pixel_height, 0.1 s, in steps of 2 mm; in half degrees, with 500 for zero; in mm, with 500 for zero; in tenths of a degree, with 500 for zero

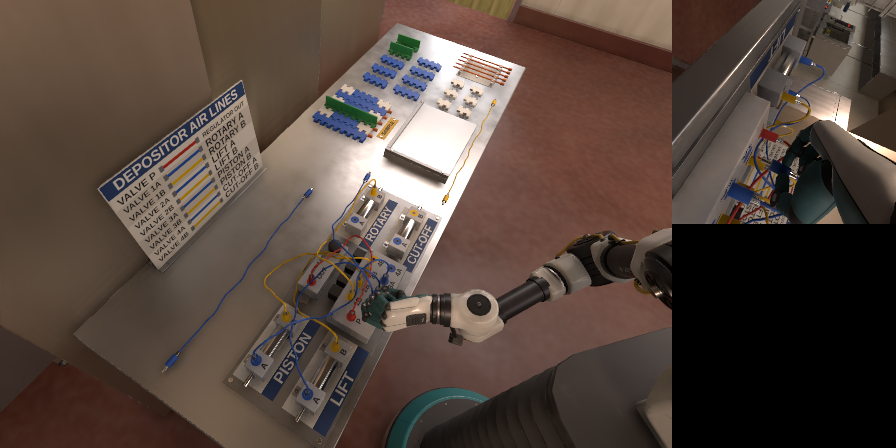R 124 748 350, -63 32 71, -75 -1 -67, 2, tips 18 34 106, 18 58 108, 7 45 63, -10 43 56, -22 42 52. Base. Camera 1688, 6 81 58, 100 -7 0

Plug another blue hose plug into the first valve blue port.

R367296466503500494498t501504498i500496498m500500500r500500500l501499500 B500500500
